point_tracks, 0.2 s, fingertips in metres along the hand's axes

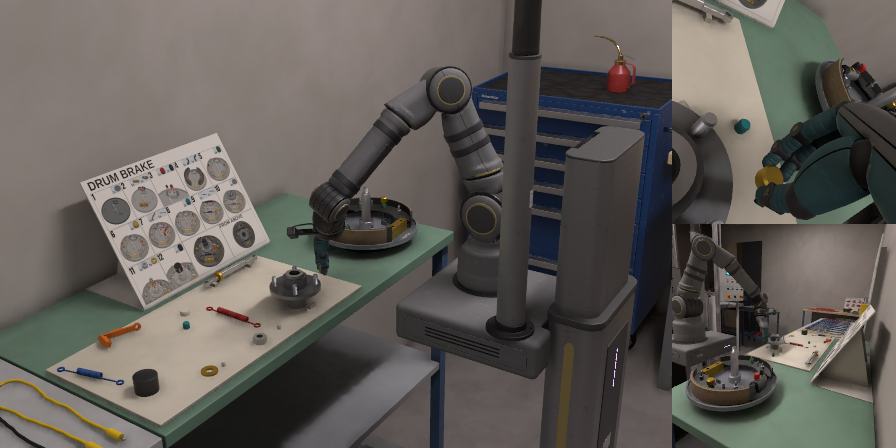R -27 92 1765, 3 92 38, -8 -38 92, 12, tips 12 26 105, 21 51 106, 5 51 105. Base. Camera 1689, -3 -92 -38
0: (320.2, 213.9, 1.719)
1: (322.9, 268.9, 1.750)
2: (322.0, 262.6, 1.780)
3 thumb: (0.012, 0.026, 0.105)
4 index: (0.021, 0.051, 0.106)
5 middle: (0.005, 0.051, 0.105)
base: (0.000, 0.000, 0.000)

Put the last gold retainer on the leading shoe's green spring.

0: (299.2, 201.7, 1.743)
1: (303.2, 254.9, 1.780)
2: (300.8, 251.3, 1.797)
3 thumb: (0.014, 0.035, 0.103)
4 index: (0.019, 0.045, 0.105)
5 middle: (0.005, 0.047, 0.104)
